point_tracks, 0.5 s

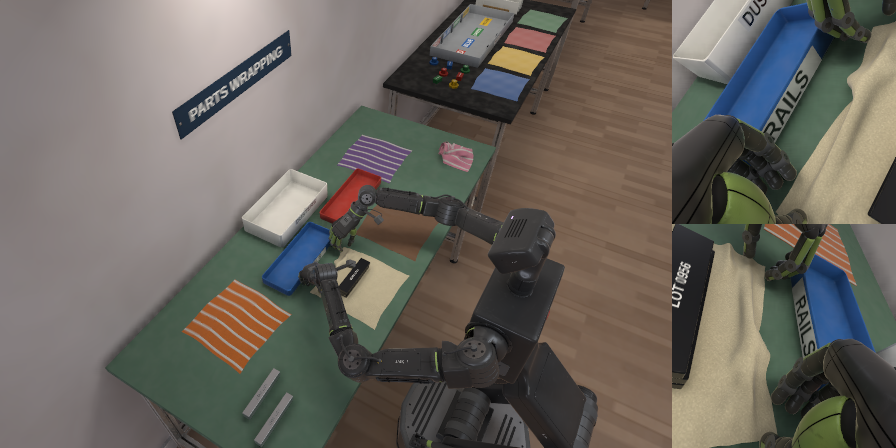R 34 83 1817, 1 69 73, -85 39 -36, 24, tips 15 27 125, 21 67 126, 4 67 125, -13 67 122, -28 69 109. L -65 216 1693, 1 68 73, 45 65 -62, 25, tips 15 -27 124, 21 -67 125, 4 -67 125, -12 -67 121, -28 -69 110. Base. Camera 1407, -1 -69 -73
0: (344.0, 223.0, 1.730)
1: (348.9, 242.5, 1.825)
2: (338.9, 247.3, 1.809)
3: (0.015, 0.027, 0.125)
4: (0.021, 0.067, 0.126)
5: (0.004, 0.067, 0.125)
6: (-0.013, 0.067, 0.122)
7: (-0.028, 0.069, 0.109)
10: (315.2, 263.1, 1.606)
11: (319.3, 289.1, 1.680)
12: (313.9, 279.7, 1.707)
13: (0.015, -0.027, 0.124)
14: (0.021, -0.067, 0.125)
15: (0.004, -0.067, 0.125)
16: (-0.012, -0.067, 0.121)
17: (-0.028, -0.069, 0.110)
base: (0.000, 0.000, 0.000)

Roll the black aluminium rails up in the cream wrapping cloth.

0: (343.7, 223.8, 1.726)
1: (348.3, 243.0, 1.822)
2: (338.7, 248.3, 1.805)
4: (0.022, 0.066, 0.126)
10: (314.2, 262.4, 1.609)
11: (316.4, 288.7, 1.682)
12: (315.1, 278.3, 1.712)
13: (0.015, -0.026, 0.124)
14: (0.021, -0.066, 0.125)
15: (0.004, -0.067, 0.126)
